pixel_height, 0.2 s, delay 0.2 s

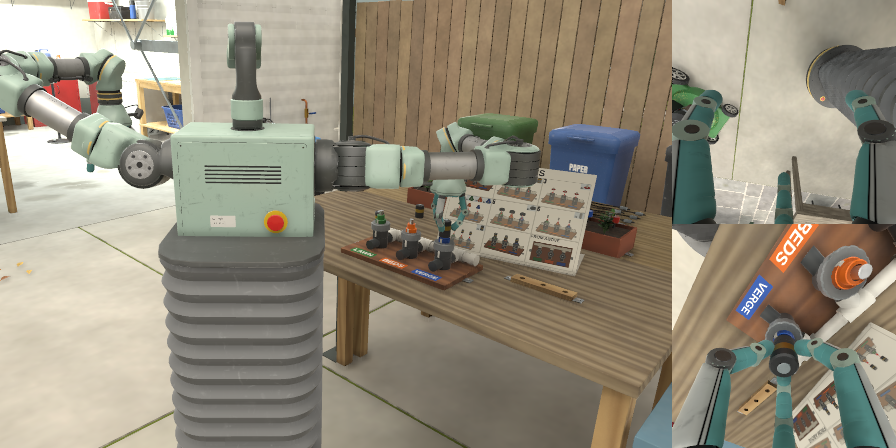R 313 500 1476, 0 100 0, 55 0 83, 28, tips 0 -22 147, 19 11 147, -20 11 148. L -571 331 1452, 0 100 0, 100 0 3, 142, tips 0 82 147, 71 -41 147, -71 -41 147. Base. Camera 644, 1 32 95, 100 -2 0

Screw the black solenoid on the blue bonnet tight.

R444223145500498500482t500515492i482489489m522488486 L116160313
